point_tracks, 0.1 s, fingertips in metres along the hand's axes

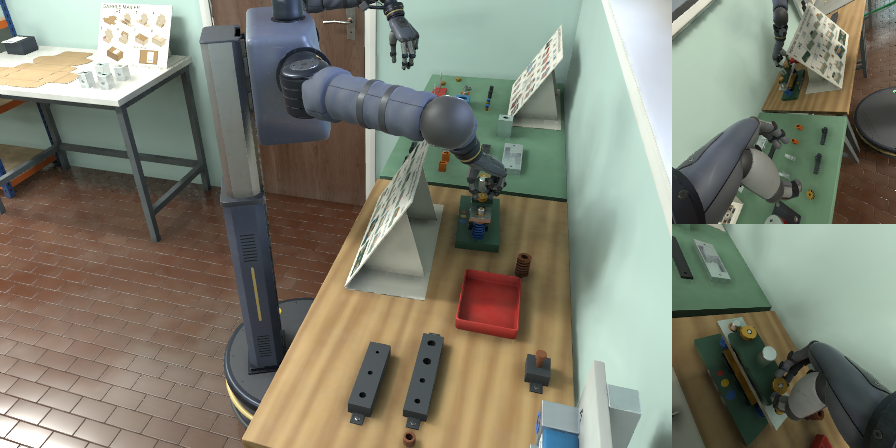R 376 -77 1399, 3 83 56, 97 -17 19, 20, tips 15 27 124, 24 62 125, 6 62 124, -10 40 63, -21 40 57. L 209 -526 1783, 4 83 56, -45 -49 75, 57, tips 15 -11 124, 24 -82 125, 6 -83 126, -10 -40 66, -21 -40 59. Base. Camera 1672, -4 -83 -56
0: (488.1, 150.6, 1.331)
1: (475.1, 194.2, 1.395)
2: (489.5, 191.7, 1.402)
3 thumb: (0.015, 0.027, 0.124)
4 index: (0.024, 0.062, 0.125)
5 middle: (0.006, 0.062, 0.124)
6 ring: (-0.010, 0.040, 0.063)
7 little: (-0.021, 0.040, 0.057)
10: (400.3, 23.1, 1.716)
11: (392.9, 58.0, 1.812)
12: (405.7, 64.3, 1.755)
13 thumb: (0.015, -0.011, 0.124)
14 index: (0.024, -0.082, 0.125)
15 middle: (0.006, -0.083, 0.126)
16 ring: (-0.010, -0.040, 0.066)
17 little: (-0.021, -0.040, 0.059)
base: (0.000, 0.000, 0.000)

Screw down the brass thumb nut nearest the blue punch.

0: (488.6, 150.6, 1.331)
1: (478.0, 193.3, 1.398)
2: (487.7, 192.7, 1.399)
3 thumb: (0.017, 0.046, 0.118)
4 index: (0.022, 0.052, 0.122)
5 middle: (0.006, 0.054, 0.121)
6 ring: (-0.010, 0.040, 0.061)
7 little: (-0.021, 0.040, 0.056)
10: (400.4, 23.1, 1.716)
11: (393.1, 58.1, 1.812)
12: (405.8, 64.4, 1.755)
16 ring: (-0.010, -0.040, 0.065)
